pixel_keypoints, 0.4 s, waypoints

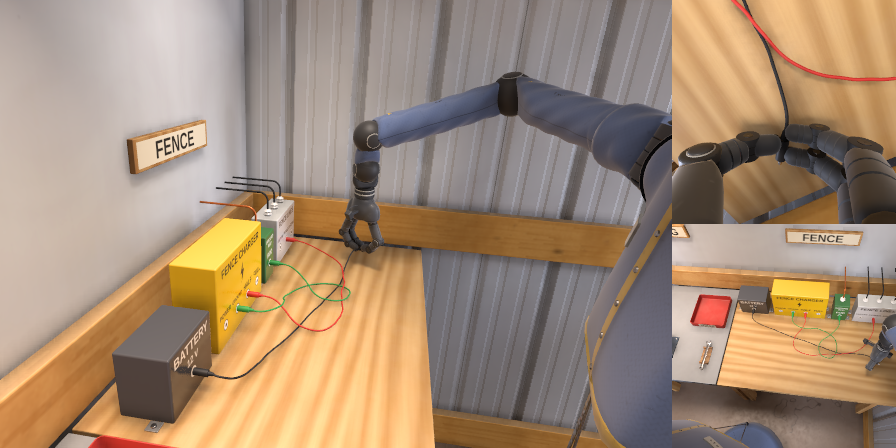R 77 80 1392, -4 91 41, -75 -30 59, 3, tips 0 -15 157, 15 10 159, -15 12 160. Base. Camera 595, 5 -94 -34

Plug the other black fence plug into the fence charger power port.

R533480433531538438528536433t500521485i500483489m500479488 B500500500
